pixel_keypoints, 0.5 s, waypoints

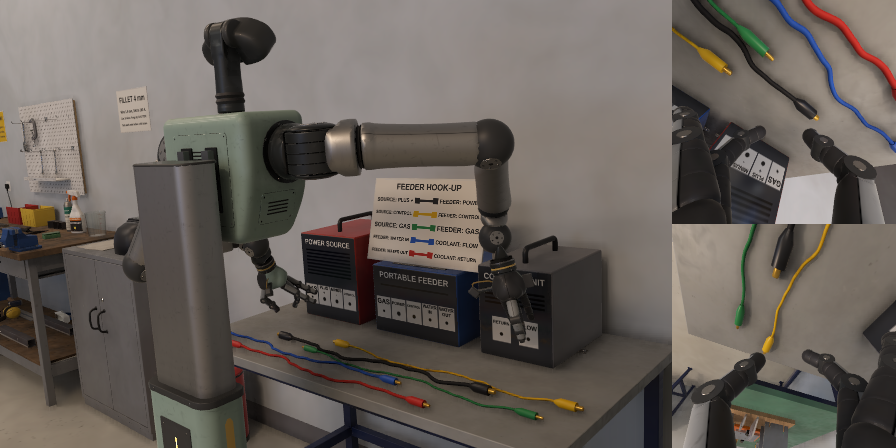R 439 256 1531, 26 96 -2, 31 -7 95, 42, tips 0 -31 145, 23 102 129, 0 29 147, -23 102 129. L -157 251 1997, 33 82 47, -94 25 22, 42, tips 0 31 145, 23 -98 133, 0 -29 147, -23 -98 133. Base. Camera 680, -7 -99 -16

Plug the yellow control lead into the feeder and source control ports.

R690639480703719472713707471t500500500i500501499m500500500r500501499 L470613474460665463474658484t500499500i500498499m500499500r500495496 B500500500
